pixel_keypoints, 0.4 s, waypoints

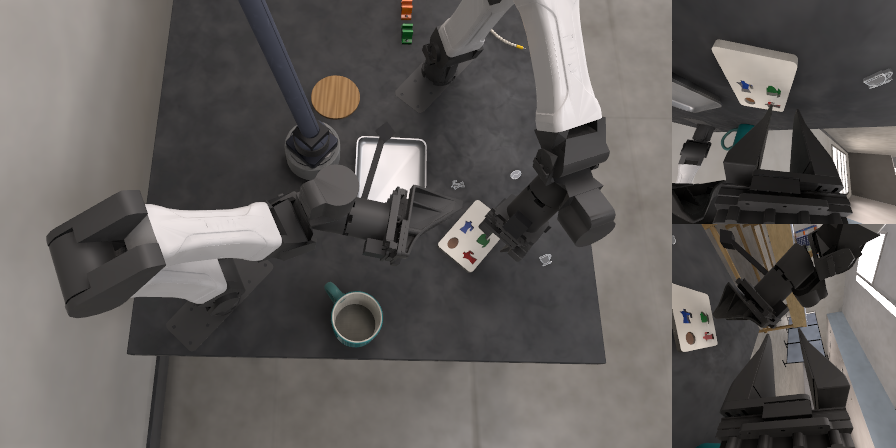R 165 -24 783, 98 20 4, 9 -24 -97, 36. L 276 28 920, -39 61 69, 71 68 -20, 29. Camera 927, 0 -30 -95

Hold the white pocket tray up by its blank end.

R534445508609479506620461507 L705455507671539506647506507
